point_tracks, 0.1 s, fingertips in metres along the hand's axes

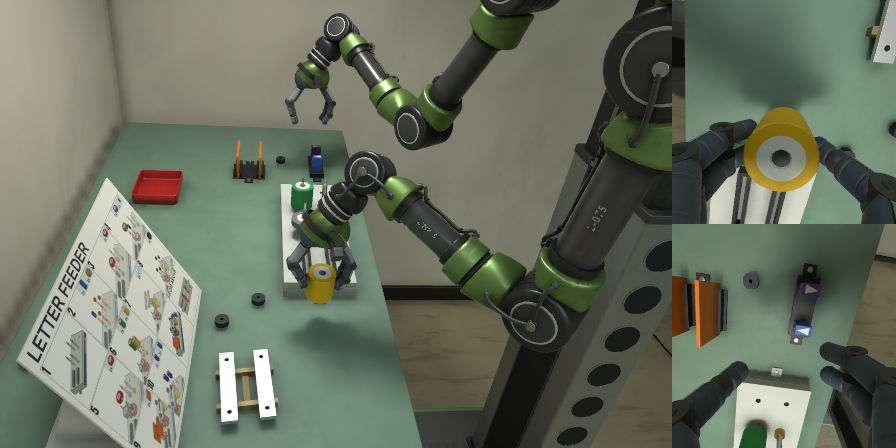R -71 -285 1492, -9 83 55, 94 -12 33, 62, tips 0 -40 145, 12 39 147, -12 39 147. L -30 105 1041, -9 83 55, -98 4 -22, 44, tips 0 31 145, 12 -31 146, -12 -30 147. Base. Camera 773, 9 -83 -55
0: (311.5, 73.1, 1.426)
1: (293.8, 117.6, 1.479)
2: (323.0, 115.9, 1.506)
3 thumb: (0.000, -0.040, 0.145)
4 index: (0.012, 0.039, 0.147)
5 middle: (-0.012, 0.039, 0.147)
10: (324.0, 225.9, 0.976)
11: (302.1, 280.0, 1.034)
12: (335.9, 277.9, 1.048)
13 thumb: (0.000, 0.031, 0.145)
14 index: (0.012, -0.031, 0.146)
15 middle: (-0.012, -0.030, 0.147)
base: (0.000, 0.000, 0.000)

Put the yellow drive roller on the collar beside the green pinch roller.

0: (311.6, 72.8, 1.425)
1: (293.7, 117.5, 1.478)
2: (323.3, 115.7, 1.505)
3 thumb: (0.000, -0.041, 0.146)
4 index: (0.012, 0.040, 0.147)
5 middle: (-0.012, 0.040, 0.147)
10: (326.2, 195.3, 1.015)
11: (308.5, 247.4, 1.080)
12: (333.9, 249.0, 1.083)
13 thumb: (0.000, 0.018, 0.142)
14 index: (0.012, -0.021, 0.144)
15 middle: (-0.012, -0.020, 0.145)
